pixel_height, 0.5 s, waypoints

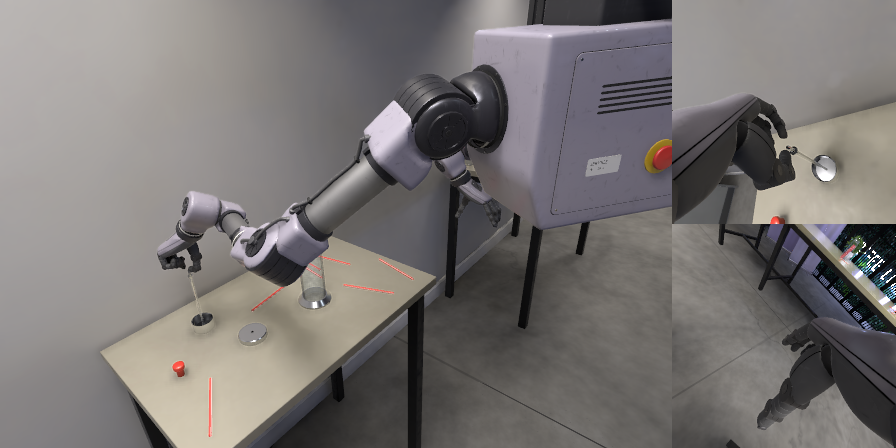R 412 629 1240, -2 100 6, 93 4 -38, 96, tips 15 -12 123, 26 105 124, 5 106 125, -16 106 122, -40 102 103. L -433 573 930, 0 100 0, 93 0 -36, 8, tips 15 -30 108, 22 -63 109, 5 -44 74, -11 -40 66, -27 -37 59. Base. Camera 763, -3 45 89, 100 8 0

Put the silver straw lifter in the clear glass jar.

R476216134 L187275176500500500492t500493500i499510500m500500500r500500500l500500499 B500500500
